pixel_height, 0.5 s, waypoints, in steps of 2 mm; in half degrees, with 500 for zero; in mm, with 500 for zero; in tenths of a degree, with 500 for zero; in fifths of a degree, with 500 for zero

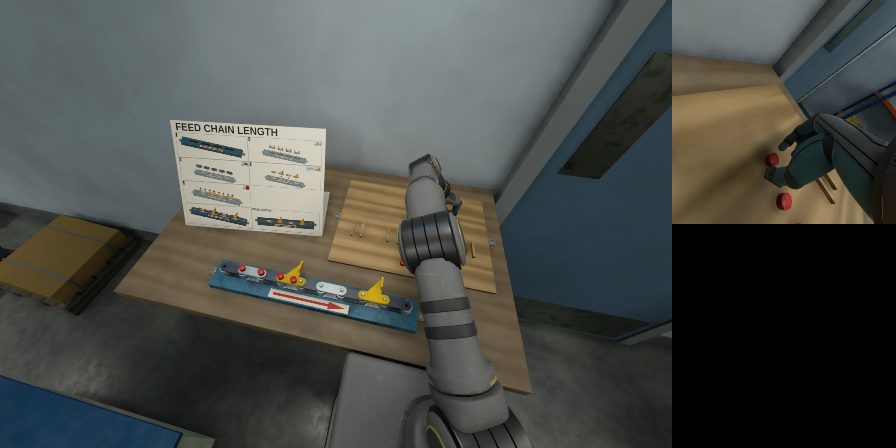R 324 615 545, 0 100 0, 100 0 3, 16, tips 12 19 104, 13 60 105, 6 36 62. Base. Head 13 50. Camera 1503, 0 77 64, 100 0 0

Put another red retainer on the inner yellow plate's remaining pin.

R441216440500500500489t501507500i500492500m500500500
